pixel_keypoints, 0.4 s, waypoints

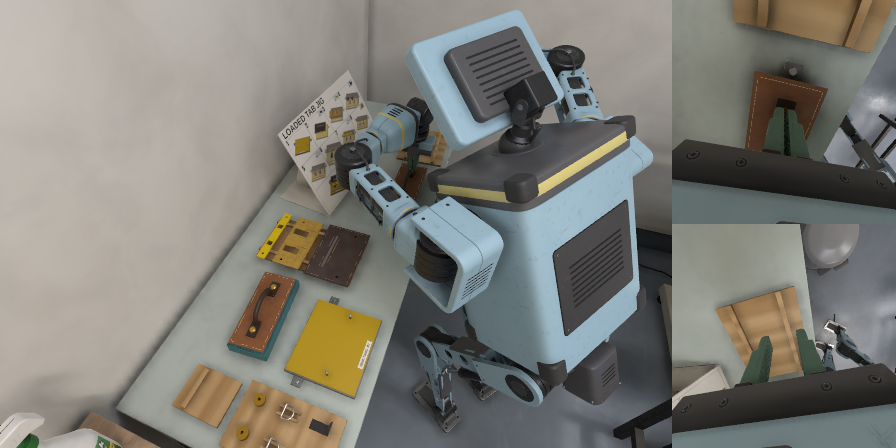R 386 -401 1354, 5 67 74, 93 25 -29, 32. L 257 -191 1274, 4 68 73, 93 25 -28, 3. Base. Camera 877, -4 -67 -74

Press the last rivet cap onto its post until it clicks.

R612284499 L583340431590394429565387443 B500500500
